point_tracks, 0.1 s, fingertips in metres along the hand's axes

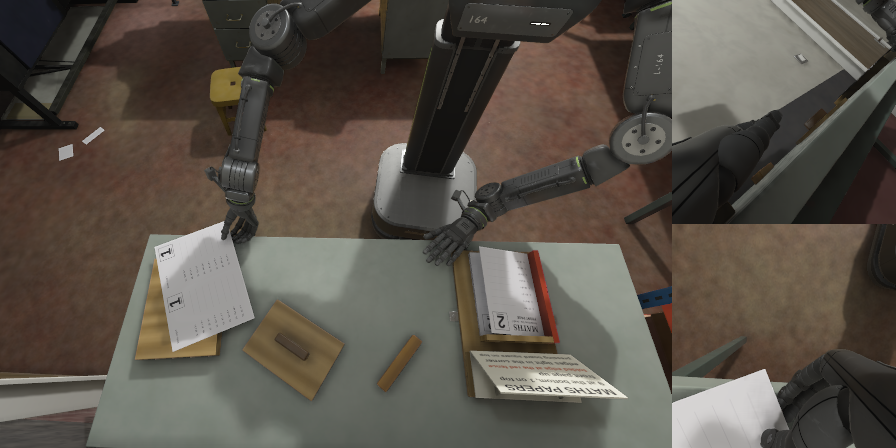R -274 30 806, -55 81 21, 37 1 93, 14, tips 13 26 105, 17 53 106, 4 53 105, -11 53 102, -23 55 91. L 253 74 816, -49 73 47, 56 -15 82, 25, tips 47 -87 63, 22 -121 81, 3 -127 88, -15 -122 82, -33 -103 71. Base. Camera 1484, -4 -41 -91
0: (251.0, 195.8, 0.781)
1: (223.1, 234.8, 0.790)
2: (232.3, 234.5, 0.822)
3 thumb: (0.013, 0.026, 0.105)
4 index: (0.017, 0.053, 0.106)
5 middle: (0.004, 0.053, 0.105)
6 ring: (-0.011, 0.053, 0.102)
7 little: (-0.023, 0.055, 0.091)
10: (464.5, 217.2, 0.759)
11: (435.3, 249.8, 0.834)
12: (430.1, 253.7, 0.797)
13 thumb: (0.047, -0.087, 0.063)
14 index: (0.022, -0.121, 0.081)
15 middle: (0.003, -0.127, 0.088)
16 ring: (-0.015, -0.122, 0.082)
17 little: (-0.033, -0.103, 0.071)
base: (0.000, 0.000, 0.000)

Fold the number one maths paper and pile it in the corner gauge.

0: (247.3, 198.0, 0.784)
1: (217.1, 236.1, 0.786)
2: (226.1, 236.4, 0.818)
3 thumb: (0.013, 0.027, 0.104)
10: (464.5, 217.2, 0.759)
11: (435.3, 249.8, 0.834)
12: (430.0, 253.7, 0.797)
14 index: (0.022, -0.121, 0.082)
15 middle: (0.003, -0.129, 0.085)
16 ring: (-0.015, -0.121, 0.082)
17 little: (-0.033, -0.103, 0.072)
